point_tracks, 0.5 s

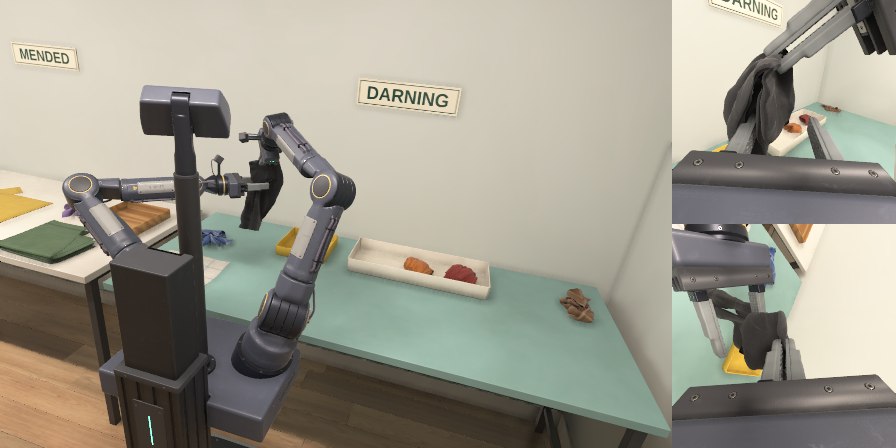R -249 -215 1430, -35 32 88, -22 -94 26, 4. L -252 -141 1453, 92 -9 39, 40 39 -83, 60. Base. Camera 861, 8 -92 -40
0: (269.0, 142.0, 1.324)
1: (261.9, 162.5, 1.427)
2: (260.7, 156.1, 1.433)
10: (226.1, 183.7, 1.406)
11: (264.6, 185.5, 1.420)
12: (258.8, 178.3, 1.486)
base: (0.000, 0.000, 0.000)

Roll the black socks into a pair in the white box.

0: (268.9, 144.0, 1.325)
1: (261.8, 164.6, 1.427)
2: (260.6, 157.8, 1.433)
10: (226.1, 183.7, 1.406)
11: (264.7, 185.6, 1.420)
12: (258.8, 178.3, 1.486)
